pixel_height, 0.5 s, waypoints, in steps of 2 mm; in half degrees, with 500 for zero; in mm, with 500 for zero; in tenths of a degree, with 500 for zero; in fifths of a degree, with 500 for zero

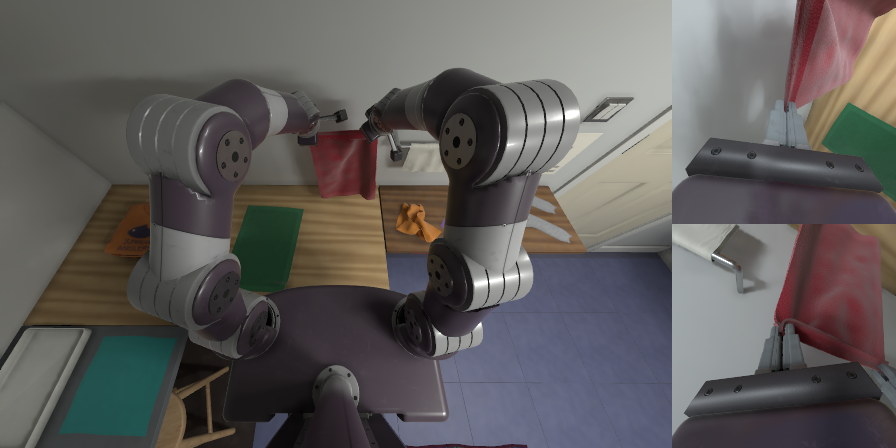R 114 443 575, 0 73 68, -81 40 -43, 7. L -73 449 574, 0 73 68, 0 68 -73, 4. Base. Head 0 60. Camera 1654, 0 87 50, 100 0 0

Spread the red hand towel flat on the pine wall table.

R375129604499479480498 L313130601499500500496 B500500500
